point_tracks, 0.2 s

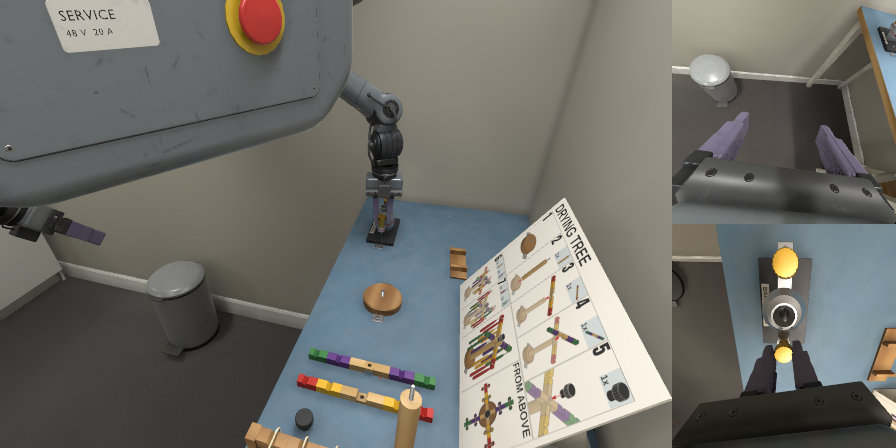R 130 -24 975, 2 85 53, 100 3 -9, 25. L -553 21 760, 39 37 84, 87 14 -47, 94. Camera 587, -3 -85 -53
0: (383.4, 175.1, 0.912)
1: (373.1, 214.3, 0.977)
2: (389.2, 214.8, 0.972)
10: (19.5, 210.7, 0.659)
11: (97.1, 236.9, 0.733)
12: (69.5, 228.8, 0.787)

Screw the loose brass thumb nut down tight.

0: (383.1, 175.1, 0.912)
1: (375.0, 213.2, 0.982)
2: (386.8, 215.7, 0.969)
10: (19.3, 210.8, 0.659)
11: (97.0, 237.0, 0.733)
12: (69.4, 228.9, 0.787)
